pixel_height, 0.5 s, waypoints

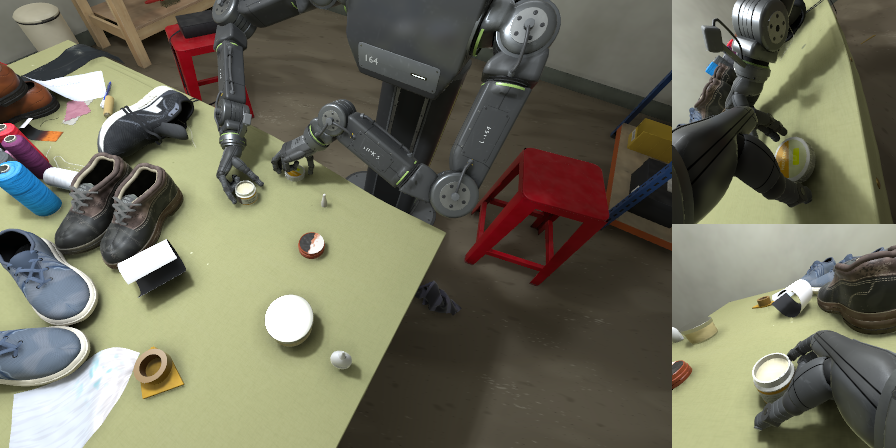R -199 605 502, 60 56 -57, -70 1 -72, 47, tips 13 -2 105, 13 78 106, 5 36 62, -8 34 55, -18 33 50. L -83 603 578, -4 100 -5, 100 4 -4, 68, tips 13 0 104, 19 -79 105, 5 -80 105, -9 -33 56, -18 -32 51. Camera 624, 3 83 56, 100 -4 0

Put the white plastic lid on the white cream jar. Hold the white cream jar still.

R246192018500500500499t500500499i500504499m500500500r500500501l500500500 L294170017500500500501t500501500i500500500m500501500r500500500l500500500
